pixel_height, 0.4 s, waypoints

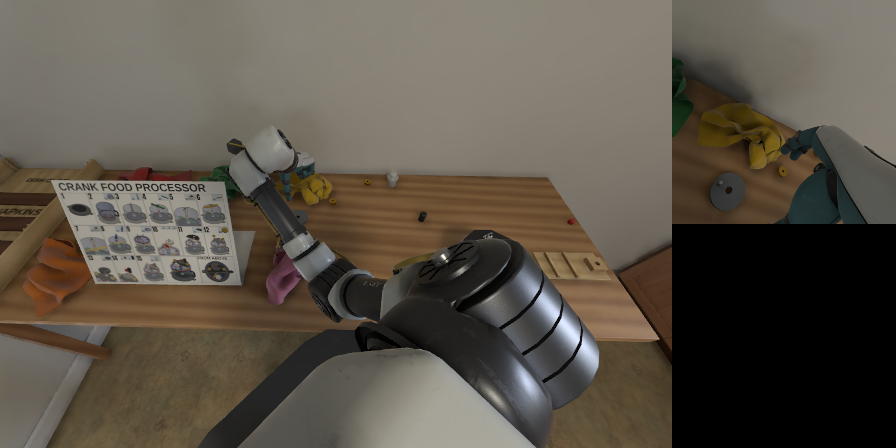R -116 507 529, -1 100 0, 27 0 96, 85, tips 15 -3 124, 23 96 126, 6 97 125, -10 40 66, -21 39 59. Base. Head -43 53. Camera 690, 0 80 61, 100 0 0

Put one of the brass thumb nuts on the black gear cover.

R304184157500517500473t500514501i500487500m500486500r500500500l500500499 B500500500 E501500
